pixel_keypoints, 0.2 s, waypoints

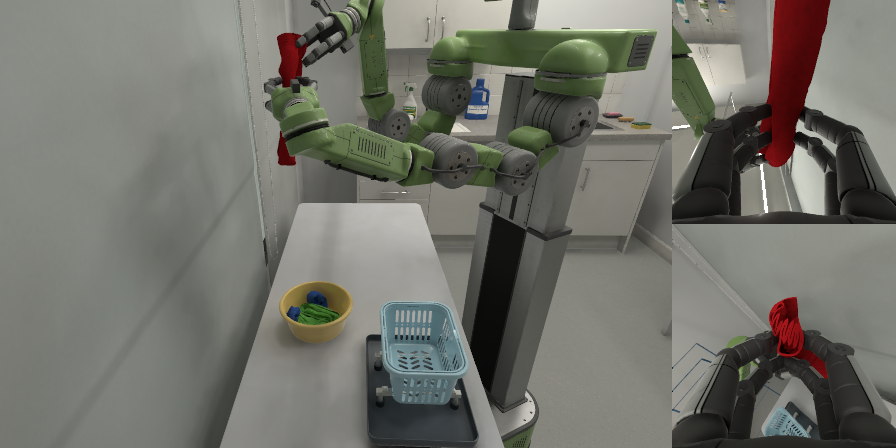R -71 -375 855, -60 64 -48, -54 13 83, 3, tips 18 -8 146, 18 11 146, -18 4 147, -18 -5 147. L -103 -293 855, -22 -56 80, -98 12 -19, 21, tips 18 18 147, 18 -19 146, -18 -21 146, -18 19 147. Base. Camera 821, -2 -89 -45

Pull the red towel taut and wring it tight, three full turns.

R499210500468240503465246497t500537473i500451460m500452454r500548454 L460325500445299501459298499t500495500i500505500m500504500r500495500 B500500500
